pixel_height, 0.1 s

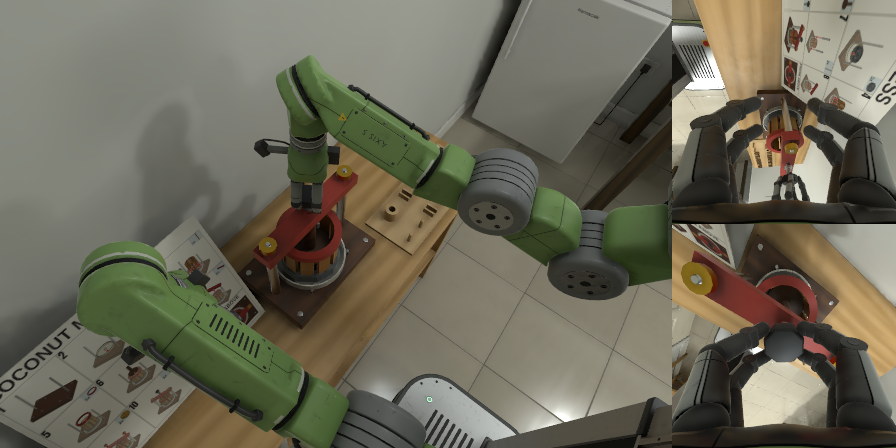R -19 648 476, 0 100 0, 5 0 100, 29, tips 19 -23 146, 18 22 146, -18 23 146, -18 -23 146. L -170 633 234, 8 96 27, -79 -11 60, 50, tips 19 33 146, 18 -33 146, -18 -34 146, -18 33 146. Base. Camera 928, 4 84 54, 100 -5 0

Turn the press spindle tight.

R308194280500522501481t500524490i500466483m500466484r500534484 L206310294500500500501t500500500i500500500m500500500r500500500 B500500500
